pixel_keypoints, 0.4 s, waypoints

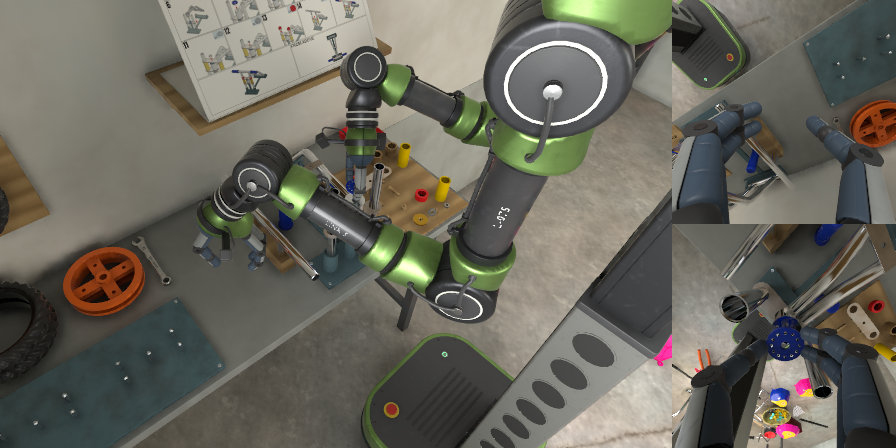R 42 -80 996, -5 64 77, -5 -77 64, 34, tips 0 -26 145, 12 26 147, -12 25 147. L -186 65 883, -4 64 77, -100 3 -7, 49, tips 0 34 146, 12 -32 147, -12 -32 146. Base. Camera 960, 4 -64 -77

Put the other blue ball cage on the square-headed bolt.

R523381510519457514518436505t500508498i500492498m500495499 L389489500t500500500i500499500m500500500 B500500500
